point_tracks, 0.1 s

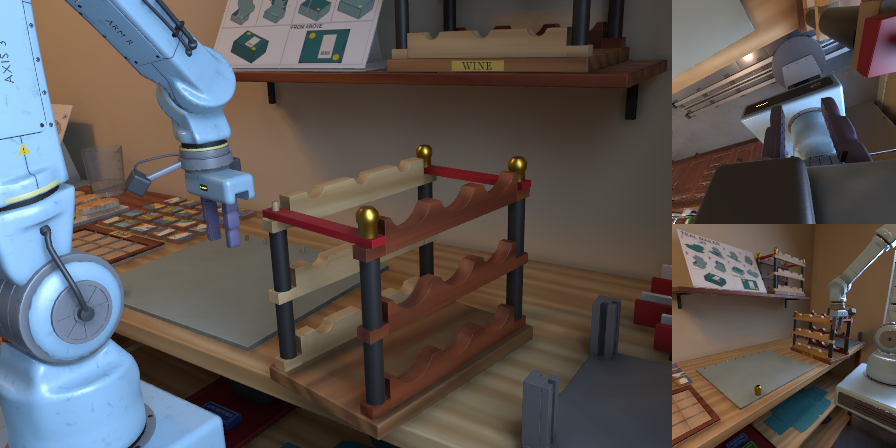R -162 10 889, 7 95 31, 66 18 -73, 37. Camera 492, -6 -95 -30
0: (202.6, 142.4, 0.852)
1: (203.9, 226.4, 0.909)
2: (226.1, 234.5, 0.868)

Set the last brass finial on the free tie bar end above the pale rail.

0: (183.5, 149.4, 0.895)
1: (185.8, 228.8, 0.953)
2: (205.7, 237.1, 0.911)
